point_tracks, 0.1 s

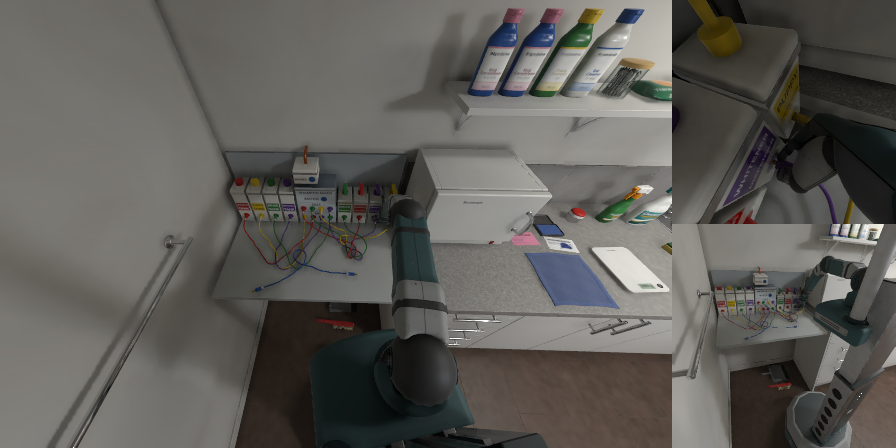R 207 -30 1192, -53 0 85, 80 34 50, 0, tips 5 39 122, 15 62 125, 6 46 63. Base. Head -10 49. Camera 1790, 0 -65 -76
0: (390.7, 216.8, 1.090)
1: (372.6, 216.7, 1.187)
2: (375.3, 218.1, 1.197)
3: (0.005, 0.039, 0.122)
4: (0.015, 0.062, 0.125)
5: (0.006, 0.046, 0.063)
base: (0.000, 0.000, 0.000)
head: (-0.170, 0.861)

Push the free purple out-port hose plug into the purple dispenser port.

0: (390.4, 216.8, 1.091)
1: (372.4, 216.5, 1.187)
2: (375.1, 217.7, 1.198)
3: (0.009, 0.050, 0.118)
4: (0.018, 0.049, 0.120)
5: (0.006, 0.046, 0.062)
